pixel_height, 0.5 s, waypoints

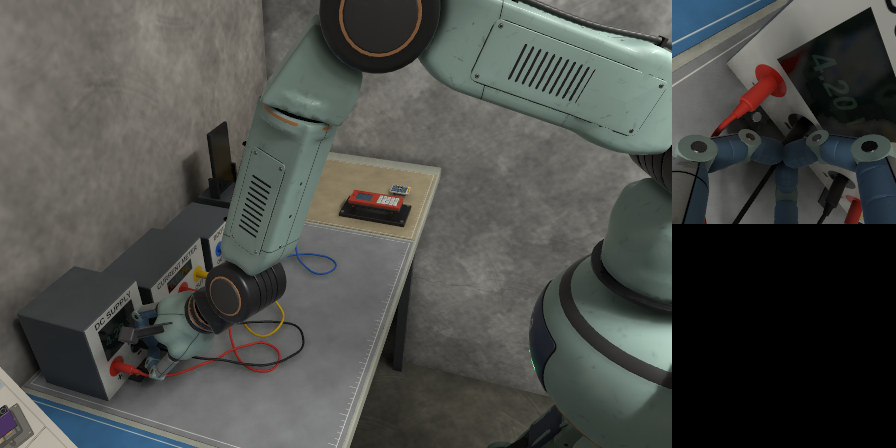R -273 583 559, -66 70 26, 1 -34 94, 2, tips 0 -9 133, 7 4 130, -8 7 134. Base. Camera 625, 0 54 84, 100 0 0

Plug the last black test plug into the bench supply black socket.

R151345043500500501498t500508495i496498497m510492492 B500500500
